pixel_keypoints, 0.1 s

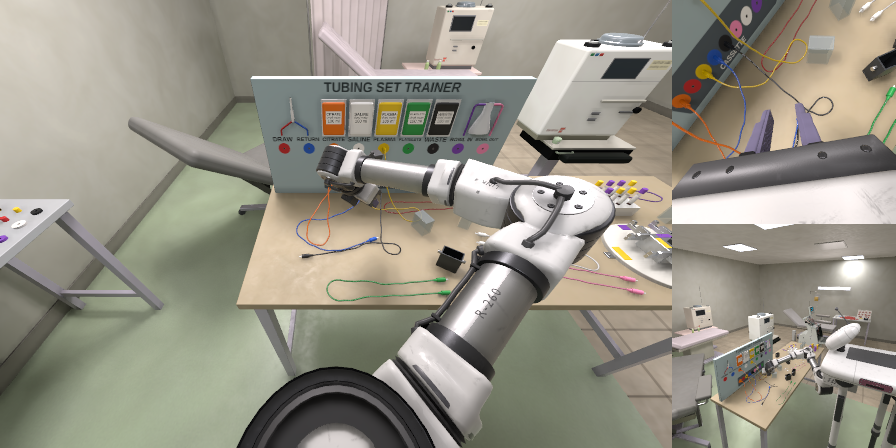R 96 -69 709, 44 25 86, 71 49 -50, 32. Base. Head 0 45. Camera 625, 0 -71 -71

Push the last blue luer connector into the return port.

R509468549525482531536497525 B500500500 E501500
